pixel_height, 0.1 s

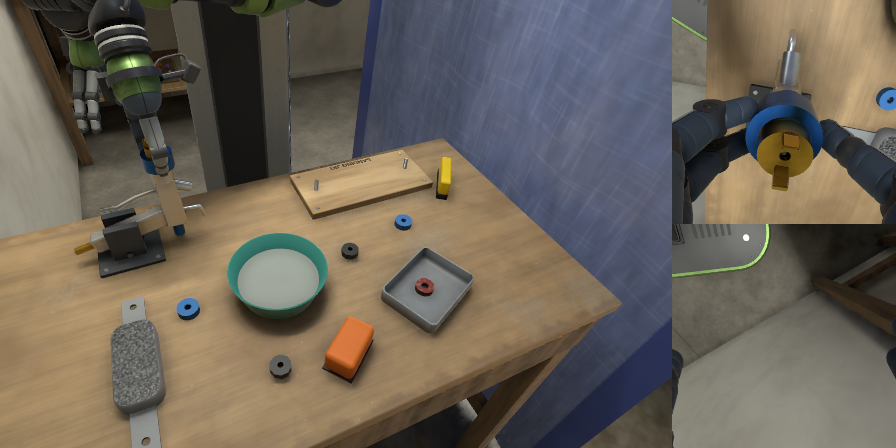R -424 457 755, 0 98 -18, 3 -18 -98, 126, tips 0 -75 146, 12 74 147, -12 74 147. L -241 387 522, 0 100 1, 49 1 -87, 35, tips 0 28 145, 12 -24 147, -12 -24 147. Camera 563, 4 70 71, 100 -6 0

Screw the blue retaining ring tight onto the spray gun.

R104110106i500500500m500500500 L156154177499566501485t500473490i500523492m500523492
